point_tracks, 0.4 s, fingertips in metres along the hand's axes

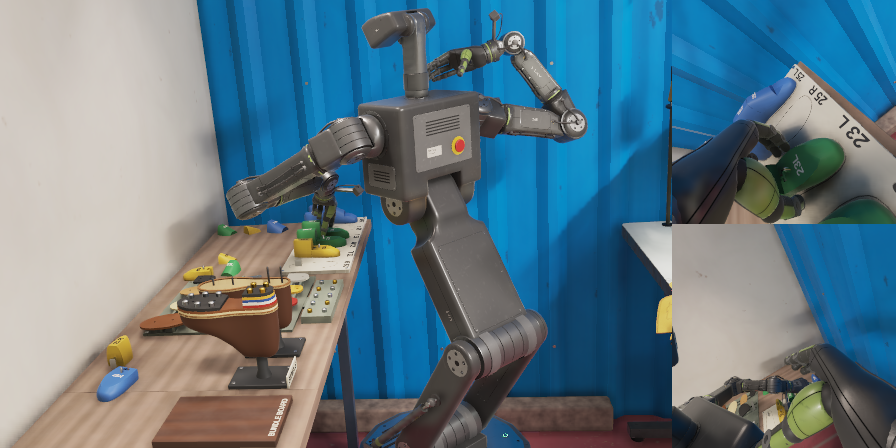R 306 -434 2082, -62 62 -47, -72 -22 66, 96, tips 15 -12 123, 21 106 124, 4 106 125, -13 107 122, -28 104 102. L -32 18 2280, -15 93 32, -14 30 -94, 58, tips 15 -10 124, 24 -83 125, 7 -83 125, -10 -40 65, -21 -39 59. Base. Camera 694, -9 -95 -29
0: (465.0, 49.1, 2.139)
1: (459.3, 72.2, 2.044)
2: (426.0, 69.0, 2.121)
3 thumb: (0.015, -0.012, 0.123)
4 index: (0.021, 0.106, 0.124)
5 middle: (0.004, 0.106, 0.125)
6 ring: (-0.013, 0.107, 0.122)
7 little: (-0.028, 0.104, 0.102)
10: (330.5, 192.2, 2.241)
11: (322.8, 232.6, 2.243)
12: (326.7, 224.8, 2.317)
13 thumb: (0.015, -0.010, 0.124)
14 index: (0.024, -0.083, 0.125)
15 middle: (0.007, -0.083, 0.125)
16 ring: (-0.010, -0.040, 0.065)
17 little: (-0.021, -0.039, 0.059)
base: (0.000, 0.000, 0.000)

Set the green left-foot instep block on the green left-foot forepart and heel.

0: (465.0, 49.1, 2.139)
1: (459.3, 72.2, 2.044)
2: (426.1, 69.1, 2.121)
10: (322.9, 175.1, 2.210)
11: (314.3, 215.9, 2.215)
12: (320.3, 208.5, 2.287)
14 index: (0.024, -0.082, 0.125)
15 middle: (0.007, -0.084, 0.125)
16 ring: (-0.010, -0.040, 0.066)
